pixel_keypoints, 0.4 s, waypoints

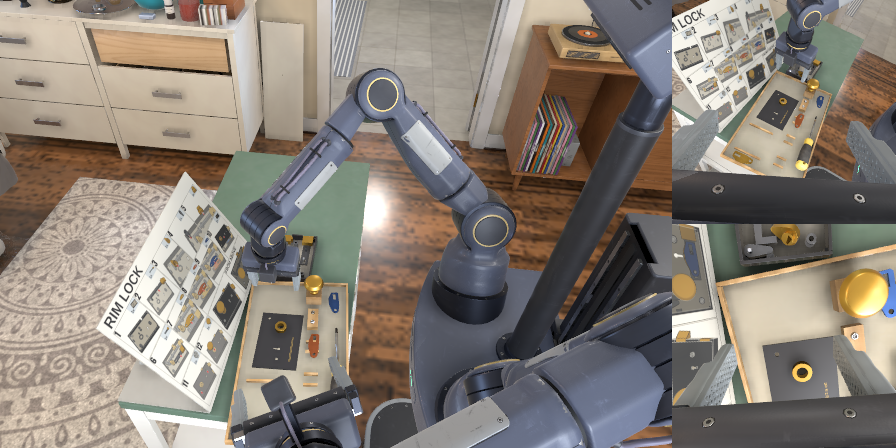R -133 129 1080, 0 58 81, 99 11 -7, 82. L -58 197 597, -23 -22 95, 94 -29 17, 110. Base. Camera 948, 3 -72 -69

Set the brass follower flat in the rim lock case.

R450480600426527583479535583 L470833499502710500401764499 B500500500
